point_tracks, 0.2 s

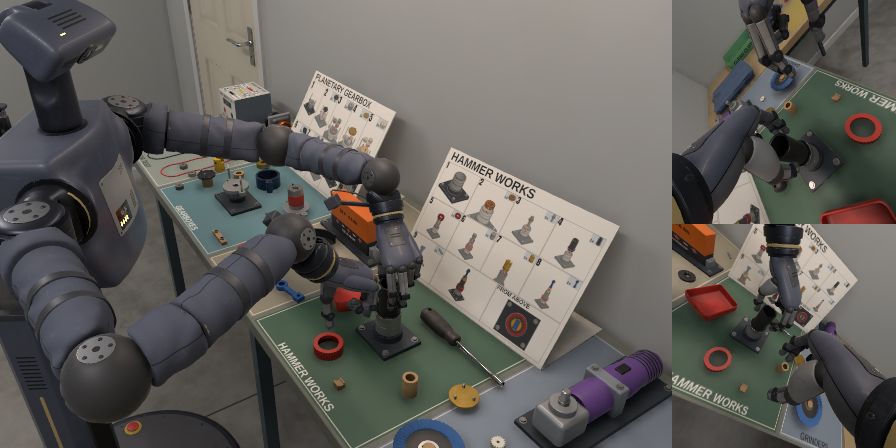R 21 151 1014, 2 85 52, 86 -28 42, 55, tips 15 12 126, 23 84 128, 6 79 127, -10 38 77, -21 37 64. L 102 132 1148, 2 85 53, -27 -51 82, 47, tips 15 -15 124, 23 -78 125, 6 -77 125, -10 -40 63, -22 -40 57. Base. Camera 836, -2 -85 -53
0: (346.7, 253.8, 0.952)
1: (328.1, 320.1, 0.998)
2: (366.0, 304.9, 1.030)
3: (0.015, 0.012, 0.126)
4: (0.023, 0.084, 0.128)
5: (0.006, 0.079, 0.127)
6: (-0.010, 0.038, 0.077)
7: (-0.021, 0.037, 0.064)
10: (390.4, 239.8, 1.084)
11: (382.5, 281.7, 1.175)
12: (394.7, 302.8, 1.120)
13: (0.015, -0.015, 0.124)
14: (0.023, -0.078, 0.125)
15: (0.006, -0.077, 0.125)
16: (-0.010, -0.040, 0.063)
17: (-0.022, -0.040, 0.057)
base: (0.000, 0.000, 0.000)

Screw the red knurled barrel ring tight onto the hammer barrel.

0: (346.6, 253.7, 0.952)
1: (317.3, 324.2, 0.990)
2: (375.8, 300.8, 1.039)
3: (0.015, -0.012, 0.123)
4: (0.021, 0.104, 0.125)
5: (0.004, 0.105, 0.125)
6: (-0.013, 0.093, 0.123)
7: (-0.026, 0.079, 0.108)
10: (390.4, 239.8, 1.084)
11: (382.5, 281.8, 1.175)
12: (394.6, 302.8, 1.120)
15: (0.006, -0.078, 0.125)
16: (-0.010, -0.041, 0.065)
17: (-0.022, -0.040, 0.058)
